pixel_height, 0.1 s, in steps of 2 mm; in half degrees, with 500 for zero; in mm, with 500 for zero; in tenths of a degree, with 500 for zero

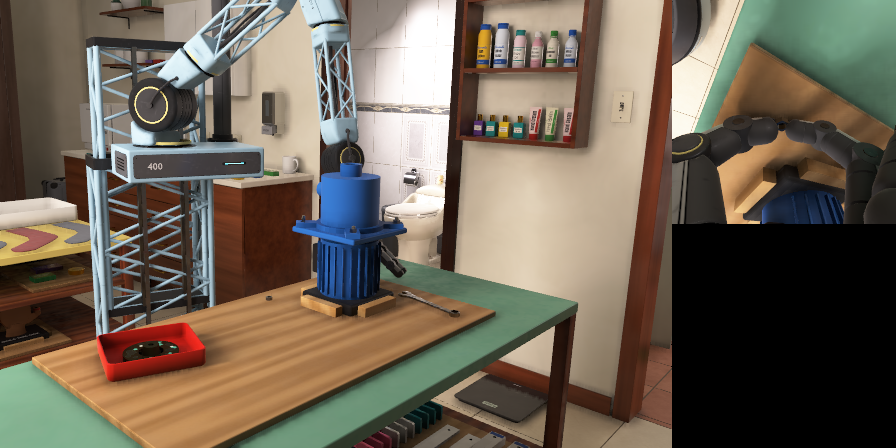R 42 423 1411, 8 98 -17, 97 -12 -23, 6, tips 0 -18 157, 30 121 160, 0 12 159, -30 122 159. Base. Camera 1240, 0 21 98, 100 -2 0

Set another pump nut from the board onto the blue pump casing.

R349276408500500500494t500503499i500492506m500495498r500492507 B500500500
